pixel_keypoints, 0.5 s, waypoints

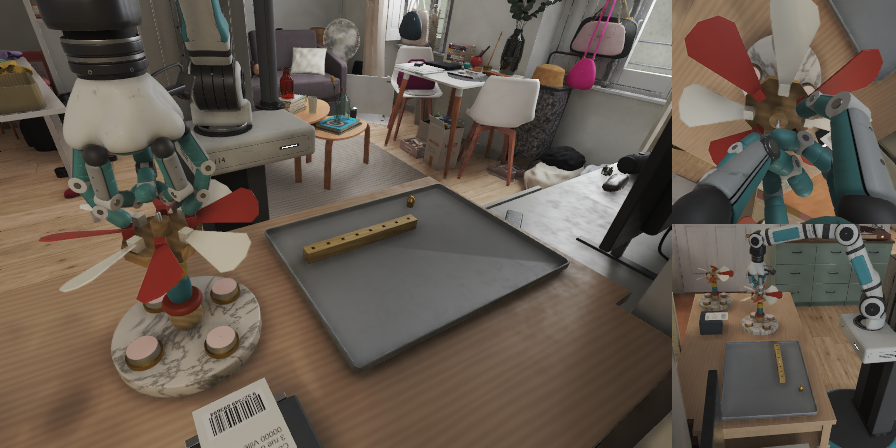R -200 -10 396, -2 83 56, 37 52 -77, 25, tips 0 29 98, 33 -11 144, 5 -15 115, -4 -17 113, -35 -11 145. Base. Camera 431, 3 -83 -56

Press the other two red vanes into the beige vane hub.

R292332513323475515322510505t500499502i509499505m483498480r517499482l487493505
